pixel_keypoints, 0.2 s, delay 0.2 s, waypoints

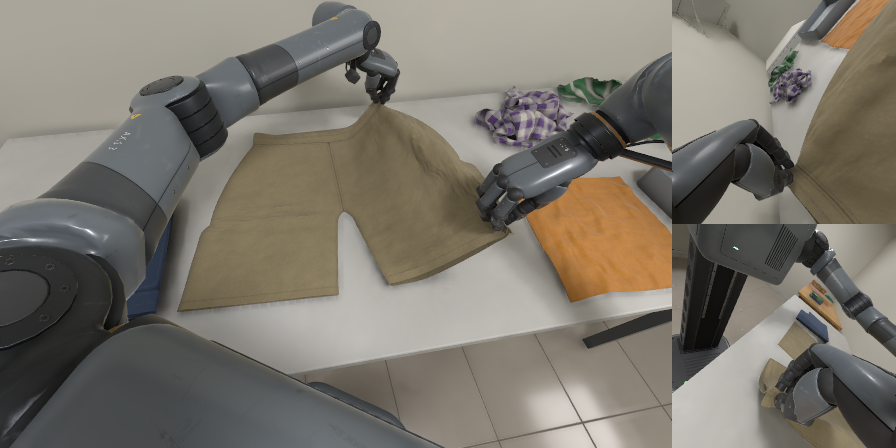R 261 -8 456, -2 58 81, -99 12 -11, 0, tips 17 42 121, 24 57 124, 6 59 125, -13 53 121. L 107 -317 735, 2 37 93, -95 30 -11, 0, tips 17 -43 122, 24 -56 125, 6 -55 125, -13 -49 121. Base. Head 22 54. Camera 1309, 0 -58 -81

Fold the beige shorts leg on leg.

R701367393659469417646471417t503521490i499485494m500491496r500498500 L537229464528300469537297469t502491497i499511496m500504498r500499500 E500500
